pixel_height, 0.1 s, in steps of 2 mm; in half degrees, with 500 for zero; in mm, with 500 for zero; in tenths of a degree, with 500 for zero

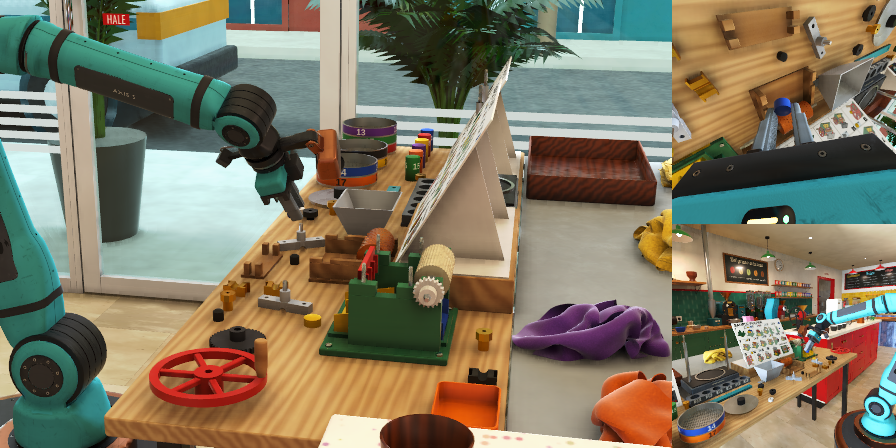R -68 498 1701, 34 82 46, 6 -50 86, 20. Base. Camera 1414, 0 30 96, 100 -1 0

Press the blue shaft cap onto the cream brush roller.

R296215459513504502480 B500500500
